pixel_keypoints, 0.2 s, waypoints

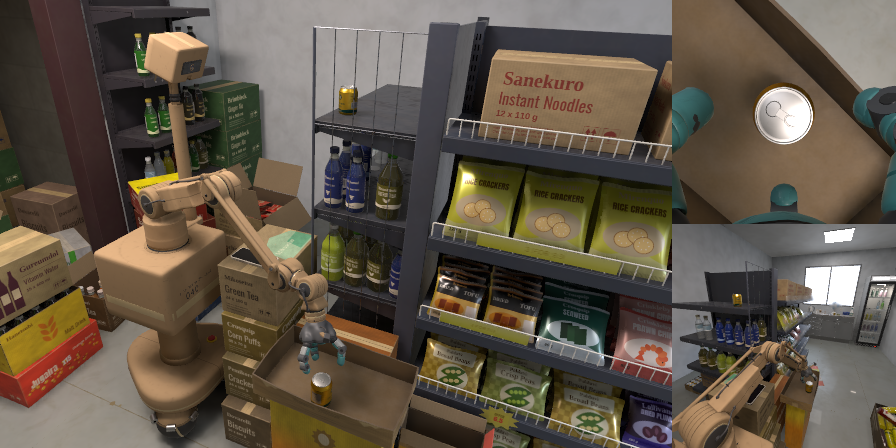R -45 400 1287, 11 99 4, -97 10 20, 96, tips 0 -59 119, 51 29 119, -51 29 120. Camera 1677, 3 -89 -46

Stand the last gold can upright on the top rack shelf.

R479646505504704504464707505t500500500i500500500m500500500
